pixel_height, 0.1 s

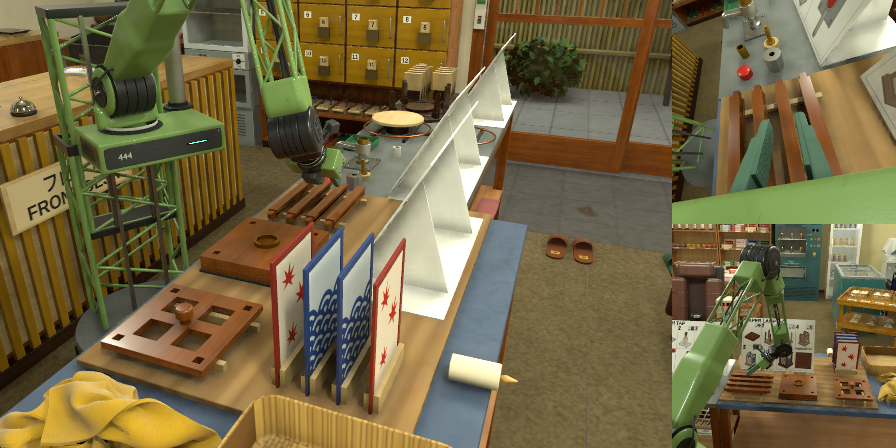R -10 482 1228, 27 67 69, 93 0 -37, 29. Base. Camera 566, 0 43 90, 100 -1 0

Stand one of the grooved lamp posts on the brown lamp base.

R329182080 B500500500
